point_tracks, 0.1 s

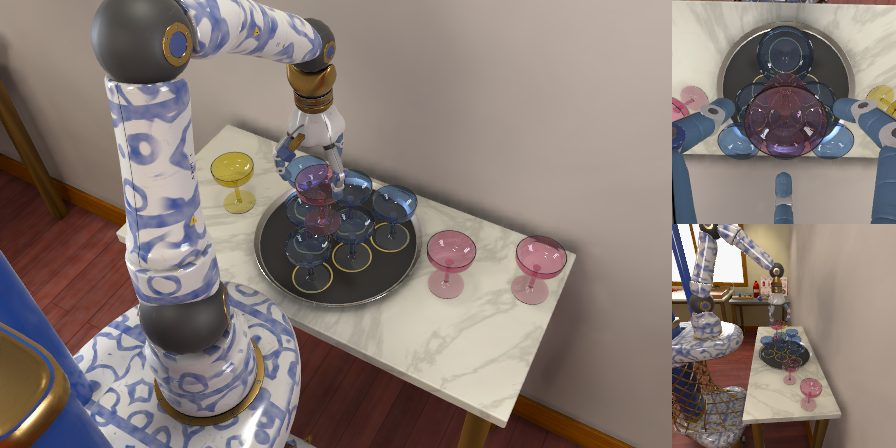R -27 -90 1099, 4 66 75, -52 -63 58, 98, tips 0 -57 147, 49 28 146, -49 28 147. Base. Camera 1011, -3 -66 -75
0: (314.4, 116.2, 1.009)
1: (336.9, 191.4, 1.065)
2: (302.2, 151.3, 1.133)
3: (0.000, -0.057, 0.147)
4: (0.049, 0.028, 0.146)
5: (-0.049, 0.028, 0.147)
base: (0.000, 0.000, 0.000)

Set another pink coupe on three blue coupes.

0: (321.9, 103.8, 0.986)
1: (344.5, 181.5, 1.042)
2: (308.5, 141.1, 1.111)
4: (0.049, 0.029, 0.146)
